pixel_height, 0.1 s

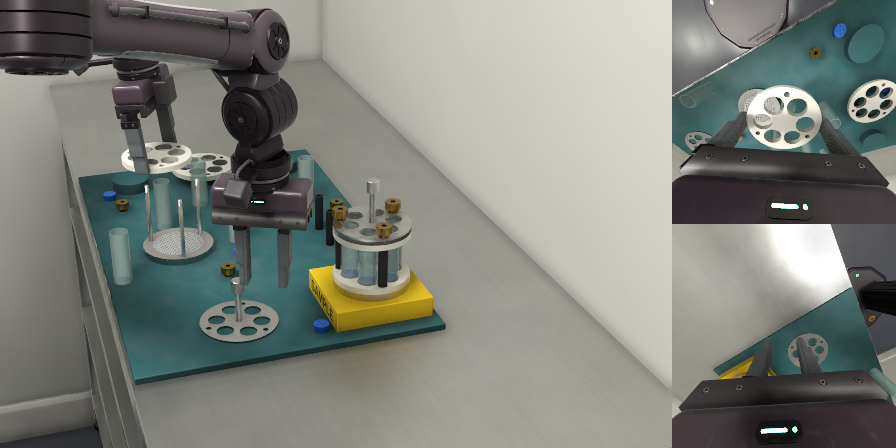R -85 617 1115, 0 100 -1, -99 0 15, 36. L -270 609 1480, 12 99 -2, 21 0 98, 103. Base. Camera 748, 0 44 90, 100 0 0

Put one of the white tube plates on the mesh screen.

R264274131 L165160141499500500491 B500500500
